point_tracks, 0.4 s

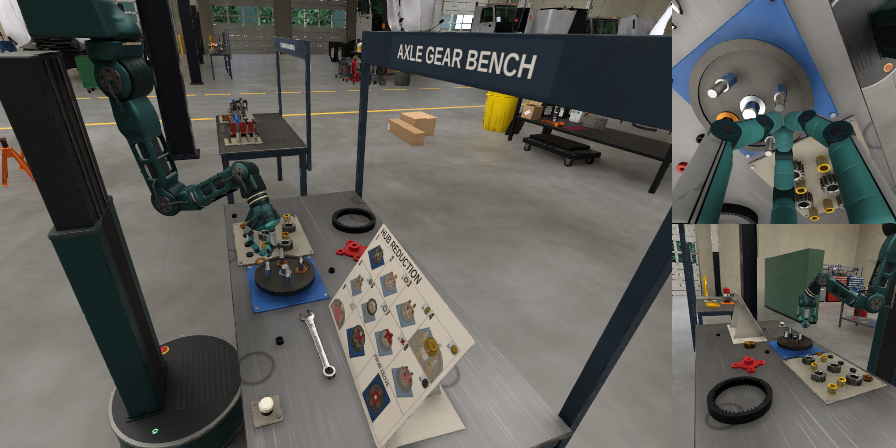R -213 82 1055, -2 87 49, -72 -35 60, 3, tips 0 -10 153, 8 5 153, -9 5 153. Base. Camera 708, 2 -87 -49
0: (261.8, 215.1, 0.997)
1: (267.4, 251.5, 1.048)
2: (262.8, 248.5, 1.062)
3: (0.000, -0.010, 0.153)
4: (0.008, 0.005, 0.153)
5: (-0.009, 0.005, 0.153)
base: (0.000, 0.000, 0.000)

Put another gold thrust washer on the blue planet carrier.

0: (256.5, 205.0, 1.063)
1: (268.6, 240.5, 1.112)
2: (251.0, 236.3, 1.132)
3: (0.000, -0.031, 0.152)
4: (0.027, 0.016, 0.152)
5: (-0.027, 0.016, 0.152)
